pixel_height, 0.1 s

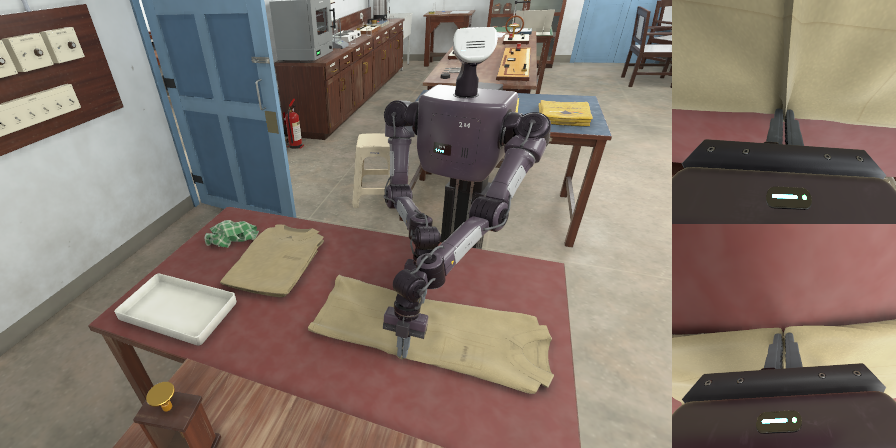R 205 914 929, -8 97 -23, 93 -1 -37, 4. L 120 911 724, -9 97 -22, 93 0 -37, 3. Base. Camera 932, -4 55 83, 100 7 0

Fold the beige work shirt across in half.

R419294031500500500496 L402348033500500500497
